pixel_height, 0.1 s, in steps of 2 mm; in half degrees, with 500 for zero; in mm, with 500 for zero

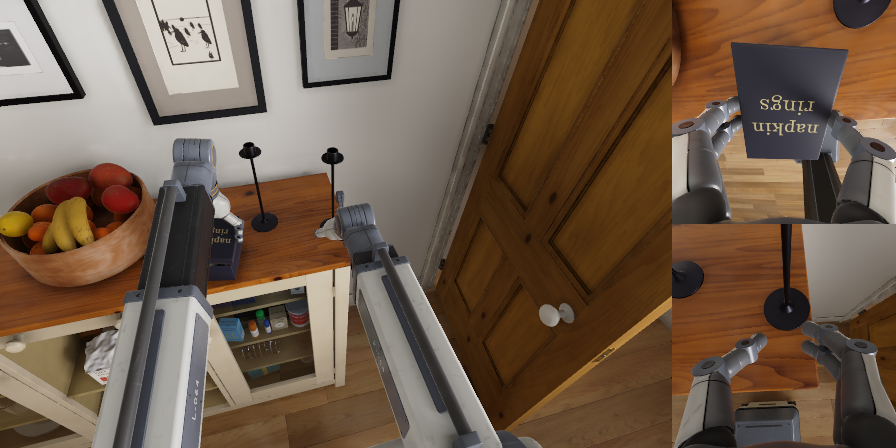R 2 661 622, -14 77 62, 97 -1 24, 38, tips 0 -28 145, 12 27 147, -12 27 146. L -287 609 555, -12 99 8, 99 12 6, 91, tips 0 56 146, 12 -52 146, -12 -52 146. Camera 1648, 0 71 70, 100 0 0

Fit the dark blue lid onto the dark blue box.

R336230494500500500501t500500500m500500500 L214238515500501500485t500495501i500505500m500504500
